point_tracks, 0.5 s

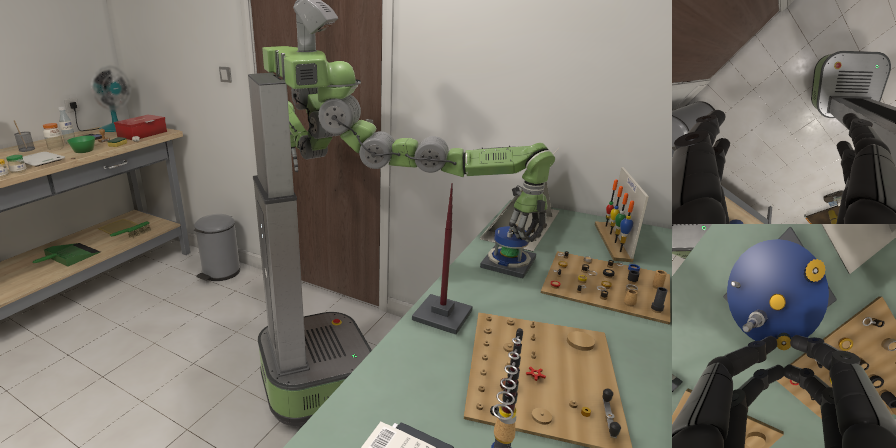R 598 38 1558, 3 91 41, 95 -15 27, 13, tips 18 -14 146, 18 15 147, -18 6 143, -18 -7 143. L -218 -273 2306, 2 91 41, 29 39 -87, 126, tips 18 74 147, 18 -74 147, -18 -74 147, -18 74 147. Base. Camera 820, -3 -91 -41
0: (530.6, 199.6, 1.509)
1: (521.0, 236.0, 1.553)
2: (529.9, 234.3, 1.562)
3: (0.018, -0.014, 0.146)
4: (0.018, 0.015, 0.147)
5: (-0.018, 0.006, 0.143)
6: (-0.018, -0.007, 0.143)
10: (286.4, 139.0, 2.256)
11: (291.5, 168.9, 2.242)
12: (284.8, 160.0, 2.370)
13: (0.018, 0.074, 0.147)
14: (0.018, -0.074, 0.147)
15: (-0.018, -0.074, 0.147)
16: (-0.018, 0.074, 0.147)
base: (0.000, 0.000, 0.000)

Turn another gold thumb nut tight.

0: (528.2, 199.4, 1.508)
1: (517.3, 235.0, 1.558)
2: (529.2, 235.1, 1.555)
3: (0.018, -0.015, 0.146)
4: (0.018, 0.017, 0.147)
5: (-0.018, 0.008, 0.143)
6: (-0.018, -0.009, 0.143)
10: (286.3, 139.0, 2.256)
11: (291.5, 168.9, 2.242)
12: (284.8, 160.0, 2.370)
